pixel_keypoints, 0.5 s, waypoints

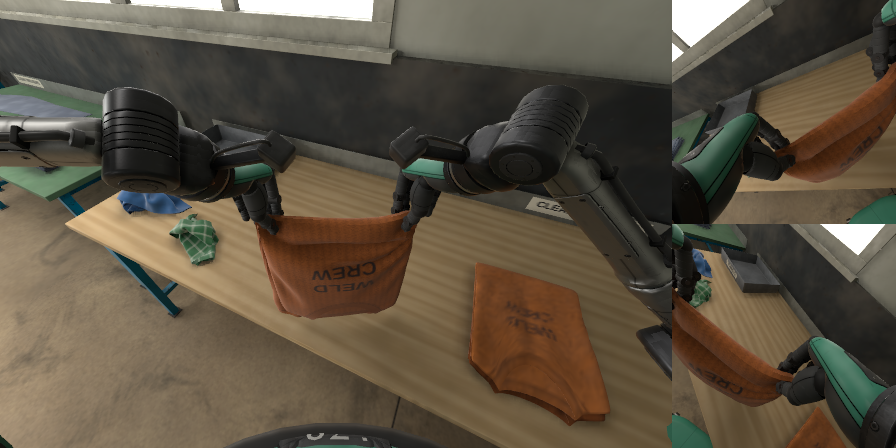R 108 -7 419, -14 71 69, -17 -70 69, 6, tips 11 37 124, 22 56 127, 4 60 125, -13 53 122, -28 51 109. L -101 -2 414, 14 70 70, -10 71 -70, 4, tips 18 -38 124, 22 -56 127, 5 -59 124, -12 -53 120, -28 -51 109. Base. Head 0 45. Camera 704, 0 -71 -71

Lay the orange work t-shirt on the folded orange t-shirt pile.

R594392500568499505563486495t509538481i497474488m501490495r501494498l500500500 L407398499434503503437490495t502464481i497528487m500508497r500502499l500500500 B492467472
